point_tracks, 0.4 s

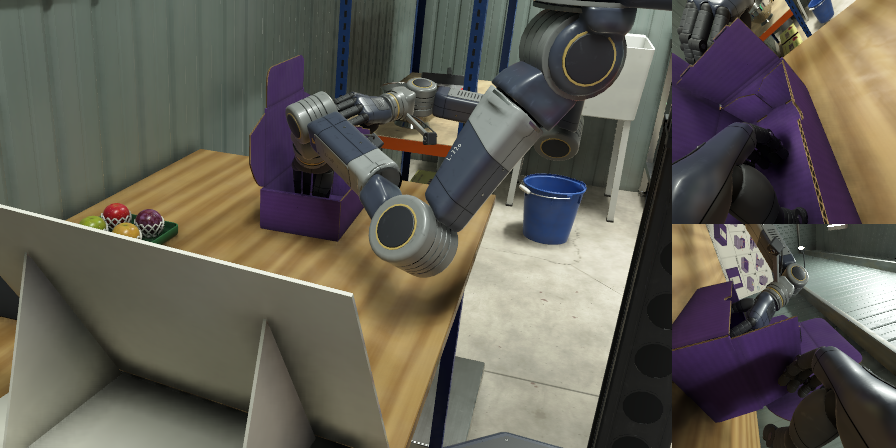R -6 -170 1436, -83 56 6, -22 -21 -95, 47, tips 15 16 124, 21 78 125, 4 77 125, -12 78 122, -27 80 109. L -34 -20 1303, -11 91 39, -9 38 -92, 60, tips 15 -8 124, 21 -83 125, 4 -84 125, -13 -85 122, -27 -87 109. Base. Camera 1280, 6 -92 -38
0: (381.4, 105.3, 1.428)
1: (335.8, 144.3, 1.468)
2: (328.5, 133.6, 1.404)
3: (0.015, 0.016, 0.124)
4: (0.021, 0.078, 0.125)
5: (0.004, 0.077, 0.125)
6: (-0.012, 0.078, 0.122)
7: (-0.027, 0.080, 0.109)
10: (323.1, 149.7, 1.257)
11: (314.1, 220.3, 1.267)
12: (319.1, 204.2, 1.340)
13: (0.015, -0.008, 0.124)
14: (0.021, -0.083, 0.125)
15: (0.004, -0.084, 0.125)
16: (-0.013, -0.085, 0.122)
17: (-0.027, -0.087, 0.109)
base: (0.000, 0.000, 0.000)

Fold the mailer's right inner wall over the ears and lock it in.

0: (373.9, 120.8, 1.387)
1: (328.7, 159.8, 1.439)
2: (319.4, 152.5, 1.369)
3: (0.015, 0.013, 0.124)
4: (0.021, 0.082, 0.126)
5: (0.004, 0.080, 0.125)
6: (-0.012, 0.081, 0.122)
7: (-0.027, 0.083, 0.109)
10: (322.7, 155.9, 1.261)
11: (313.8, 226.2, 1.270)
12: (318.8, 210.4, 1.343)
13: (0.015, -0.009, 0.124)
14: (0.021, -0.084, 0.125)
17: (-0.027, -0.086, 0.109)
